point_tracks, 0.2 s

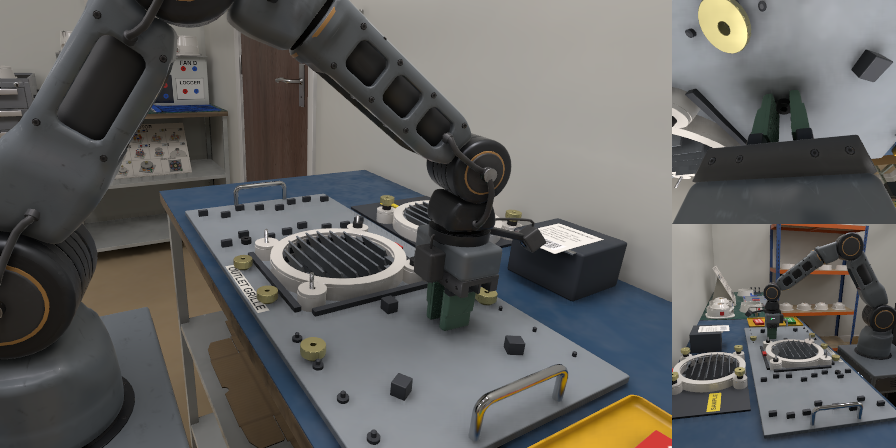R 141 111 581, -3 94 35, 41 33 -85, 17. Base. Camera 1129, 3 -94 -35
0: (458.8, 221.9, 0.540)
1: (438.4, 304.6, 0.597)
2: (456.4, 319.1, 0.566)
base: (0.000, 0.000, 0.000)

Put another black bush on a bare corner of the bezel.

0: (460.3, 210.4, 0.535)
1: (443.6, 298.1, 0.585)
2: (453.5, 305.7, 0.568)
